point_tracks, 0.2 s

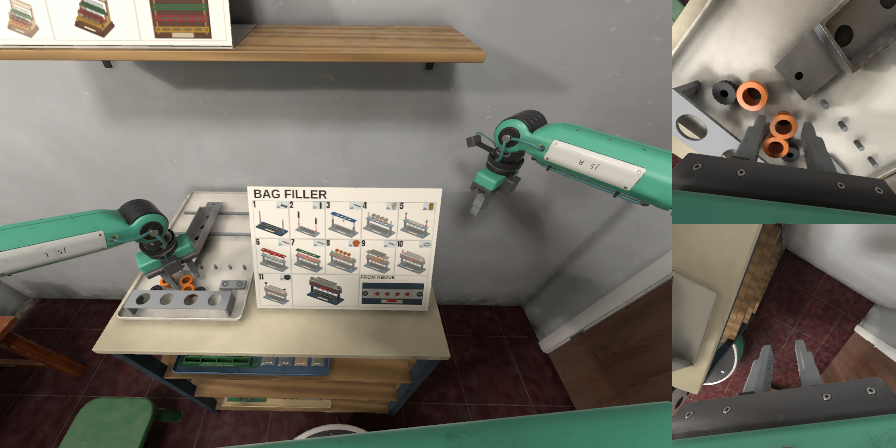R 370 -43 694, 0 69 73, 80 -43 41, 27. L -387 139 691, 0 70 72, 80 -43 42, 43. Base. Camera 628, 0 -69 -72
0: (499.4, 167.3, 0.607)
1: (473.3, 210.1, 0.684)
2: (483.9, 202.6, 0.704)
10: (162.4, 247.7, 0.605)
11: (196.4, 271.1, 0.704)
12: (170.9, 283.7, 0.677)
base: (0.000, 0.000, 0.000)

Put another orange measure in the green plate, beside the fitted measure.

0: (499.5, 167.3, 0.607)
1: (473.4, 210.1, 0.684)
2: (483.9, 202.6, 0.704)
10: (162.7, 248.7, 0.606)
11: (196.6, 271.9, 0.705)
12: (171.2, 284.5, 0.679)
